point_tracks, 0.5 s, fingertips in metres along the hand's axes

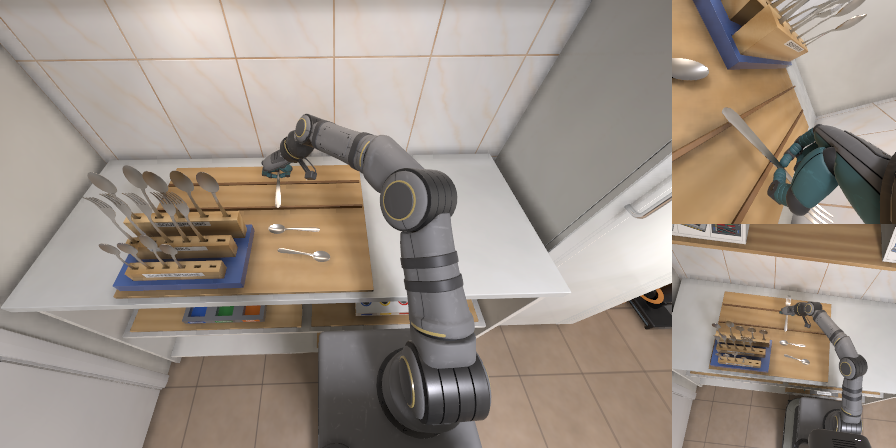R -165 -136 759, -5 29 96, -100 4 -6, 0, tips 15 30 90, 16 47 91, 5 37 55. Base. Head -2 53. Camera 596, 0 -60 -80
0: (269.6, 153.3, 0.644)
1: (281.0, 175.7, 0.759)
2: (273.9, 175.9, 0.758)
3 thumb: (0.015, 0.030, 0.090)
4 index: (0.016, 0.047, 0.091)
5 middle: (0.005, 0.037, 0.055)
base: (0.000, 0.000, 0.000)
head: (-0.034, 0.927)

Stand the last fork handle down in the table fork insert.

0: (257.6, 176.6, 0.570)
1: (266.5, 178.1, 0.688)
2: (258.5, 178.6, 0.685)
3 thumb: (0.015, 0.032, 0.089)
4 index: (0.016, 0.044, 0.090)
5 middle: (0.005, 0.037, 0.056)
